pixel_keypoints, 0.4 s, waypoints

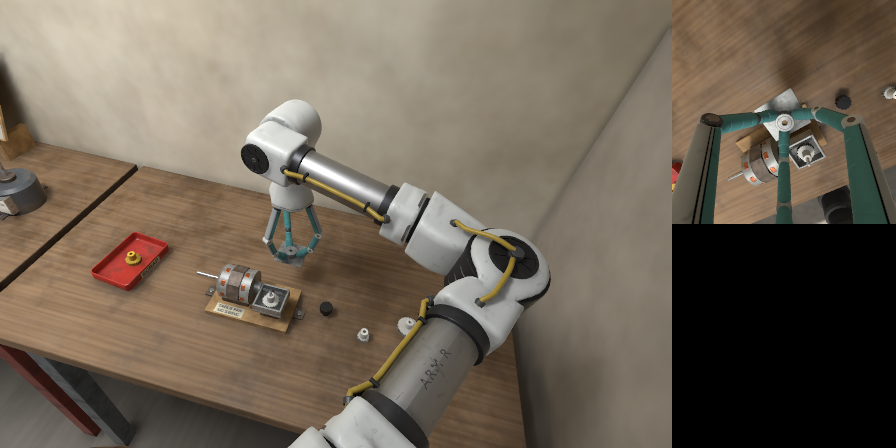R -96 58 796, -9 72 69, 26 69 -68, 21, tips 0 -16 199, 15 9 199, -15 9 199. Base. Camera 703, 9 -72 -68

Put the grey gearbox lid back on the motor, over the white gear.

R435511394436568400437584410t500508498i487492495m511494496 B500500500
